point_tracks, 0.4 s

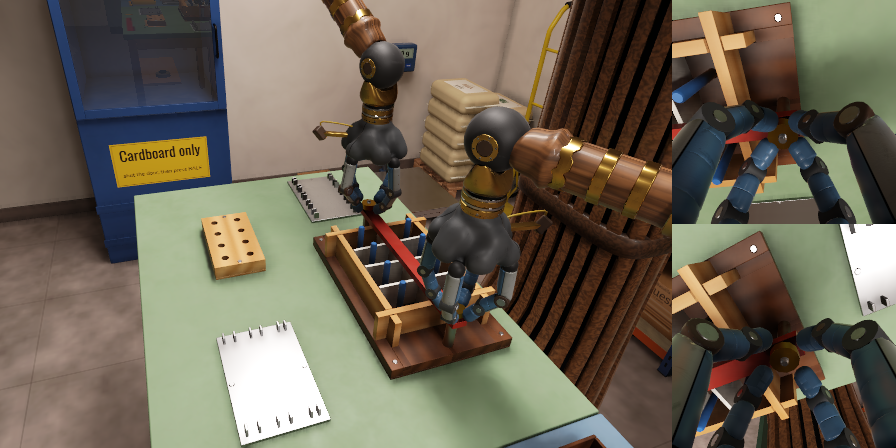R 69 -50 1050, -5 84 54, 75 -32 58, 39, tips 0 -29 179, 29 0 178, 0 29 178, -29 0 179. L 191 130 782, -5 84 54, 85 32 -43, 22, tips 0 20 178, 22 0 178, 0 -22 179, -20 0 178. Base. Camera 1475, 5 -84 -53
0: (372.8, 147.0, 0.986)
1: (357.5, 203.5, 1.034)
2: (377.2, 195.4, 1.067)
3: (0.000, -0.029, 0.179)
4: (0.029, 0.000, 0.178)
5: (0.000, 0.029, 0.178)
6: (-0.029, 0.000, 0.179)
10: (471.1, 243.0, 0.718)
11: (469.1, 310.6, 0.773)
12: (443.6, 300.1, 0.791)
13: (0.000, 0.020, 0.178)
14: (0.022, 0.000, 0.178)
15: (0.000, -0.022, 0.179)
16: (-0.020, 0.000, 0.178)
base: (0.000, 0.000, 0.000)

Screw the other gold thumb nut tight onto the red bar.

0: (372.9, 147.4, 0.986)
1: (366.9, 205.7, 1.029)
2: (368.4, 194.0, 1.071)
3: (0.000, -0.022, 0.179)
4: (0.023, 0.000, 0.178)
5: (0.000, 0.024, 0.178)
6: (-0.022, 0.000, 0.179)
10: (471.4, 242.9, 0.717)
11: (460.2, 311.1, 0.771)
12: (453.3, 299.8, 0.792)
13: (0.000, -0.004, 0.162)
14: (-0.015, 0.000, 0.153)
15: (0.000, 0.013, 0.154)
16: (0.015, 0.001, 0.153)
